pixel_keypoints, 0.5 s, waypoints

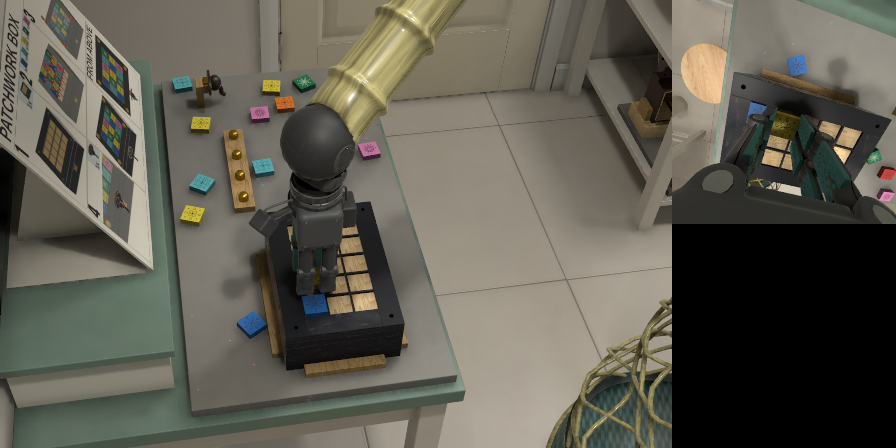R -30 61 1284, -4 67 74, -17 -73 66, 30. Camera 1916, 3 -68 -74

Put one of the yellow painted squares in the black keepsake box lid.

R479482506480593506475554504
